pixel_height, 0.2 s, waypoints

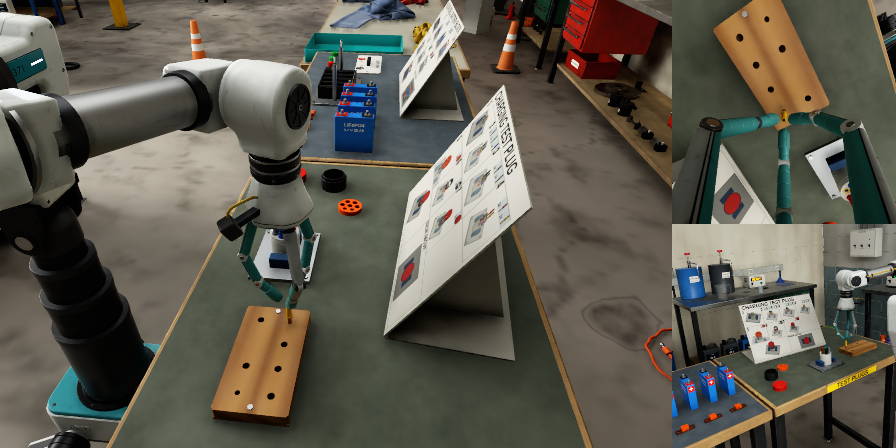R -70 466 463, 0 100 0, -41 0 91, 14, tips 0 -13 199, 11 7 199, -11 6 199. Base. Camera 545, 0 59 81, 100 0 0

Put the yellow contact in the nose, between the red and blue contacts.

R287296077500501500501t500501500i500500500m500500500 B500500500
